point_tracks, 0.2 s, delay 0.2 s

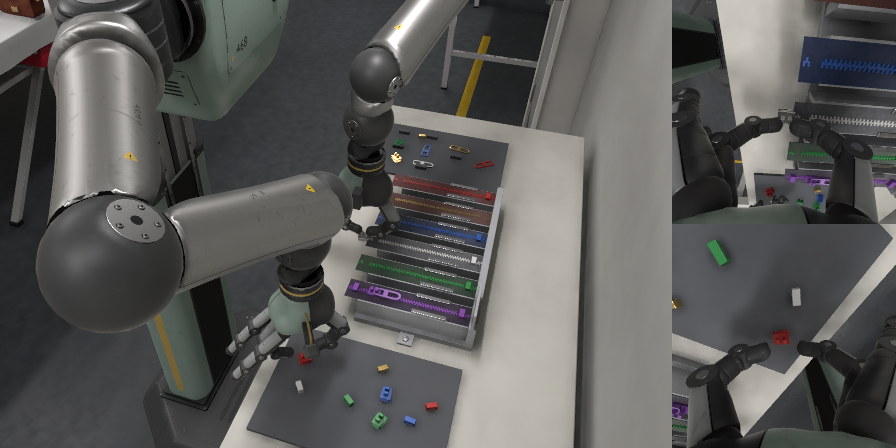R -50 193 879, -3 75 66, -96 16 -21, 26, tips 0 -23 129, 23 102 129, 0 21 131, -23 102 129. L 47 16 1031, 0 74 68, 95 22 -23, 6, tips 0 15 129, 23 -92 138, 0 -9 131, -23 -91 138. Base. Camera 761, 0 -74 -67
0: (300.9, 298.5, 0.800)
1: (316.8, 348.1, 0.884)
2: (286.8, 354.4, 0.874)
3: (0.000, -0.023, 0.129)
4: (0.023, 0.102, 0.129)
5: (0.000, 0.021, 0.131)
6: (-0.023, 0.102, 0.129)
10: (364.5, 178.9, 0.949)
11: (369.0, 234.0, 1.028)
12: (354.7, 230.7, 1.034)
13: (0.000, 0.015, 0.129)
14: (0.023, -0.092, 0.138)
15: (0.000, -0.009, 0.131)
16: (-0.023, -0.091, 0.138)
base: (0.000, 0.000, 0.000)

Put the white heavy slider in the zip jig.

0: (300.9, 298.4, 0.800)
1: (316.8, 348.0, 0.884)
2: (286.8, 354.3, 0.874)
4: (0.023, 0.102, 0.130)
5: (0.000, 0.020, 0.131)
10: (367.6, 179.7, 0.948)
11: (370.2, 234.4, 1.027)
12: (359.3, 231.9, 1.031)
13: (0.000, 0.012, 0.128)
14: (0.023, -0.091, 0.138)
15: (0.000, -0.005, 0.129)
